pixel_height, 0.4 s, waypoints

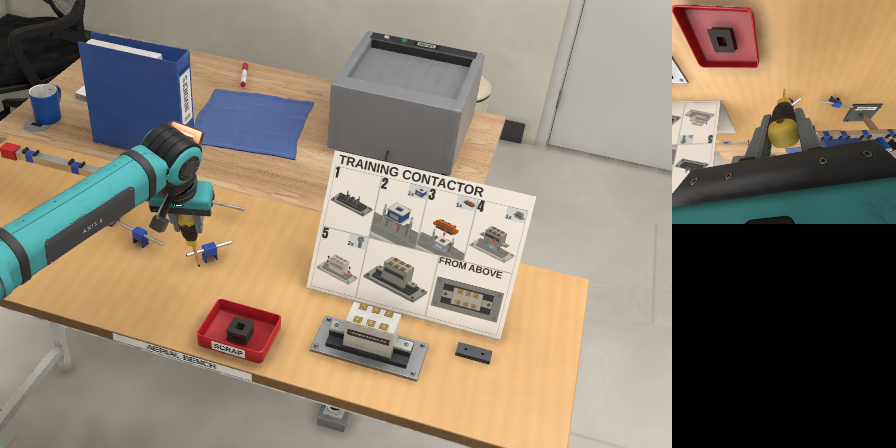R -226 1009 1224, 4 94 33, -100 1 7, 31. Camera 1230, 4 63 78, 100 -6 0

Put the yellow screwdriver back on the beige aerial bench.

R141225199510393507491
